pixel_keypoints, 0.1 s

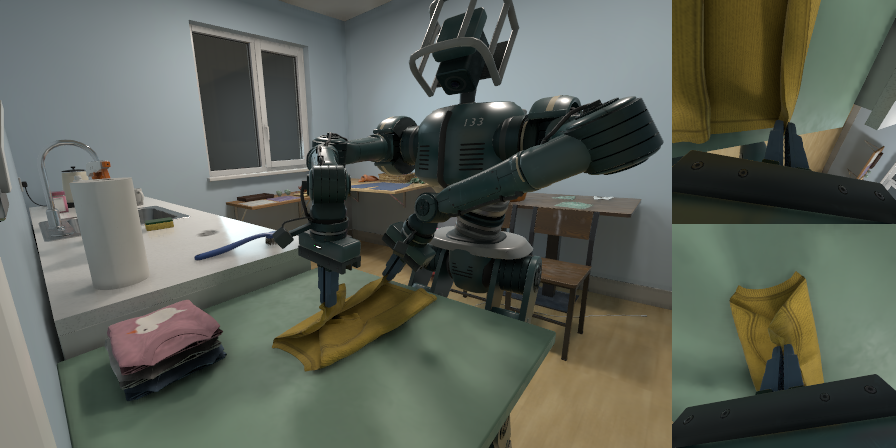R -14 135 593, -1 96 30, -71 -21 68, 3. L 130 121 794, -34 74 58, -61 -64 46, 4. Base. Camera 1182, -5 -97 -23

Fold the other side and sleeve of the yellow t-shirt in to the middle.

R496527493499623497492617491 L579526494549568500558582497
